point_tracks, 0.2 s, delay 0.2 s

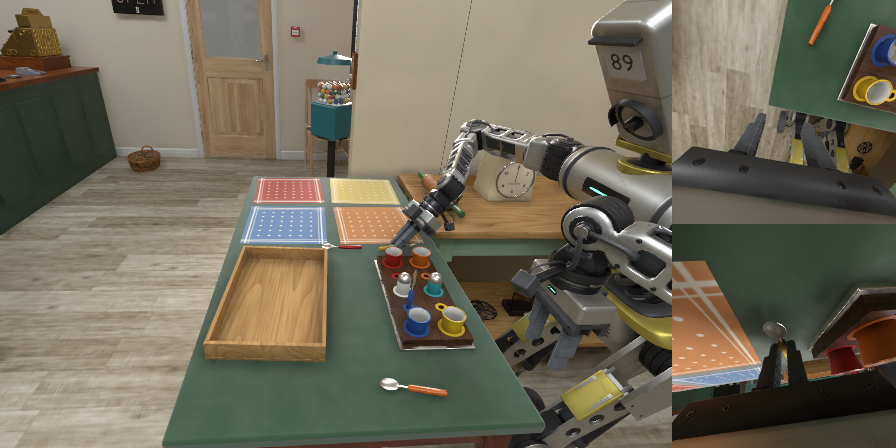R 172 54 1026, -67 73 14, 32 45 -84, 10. L 315 184 550, -4 88 47, -8 -47 88, 50. Base. Camera 543, 4 -89 -46
0: (426.3, 210.6, 1.009)
1: (393.9, 239.5, 1.039)
2: (398.8, 244.7, 1.014)
10: (571.3, 280.3, 0.494)
11: (531.4, 328.2, 0.581)
12: (558.4, 363.5, 0.520)
base: (0.000, 0.000, 0.000)

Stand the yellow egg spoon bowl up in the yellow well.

0: (430.9, 186.5, 0.974)
1: (397.7, 217.5, 1.002)
2: (402.1, 221.7, 0.980)
10: (571.5, 280.3, 0.494)
11: (531.5, 328.3, 0.581)
12: (558.5, 363.5, 0.520)
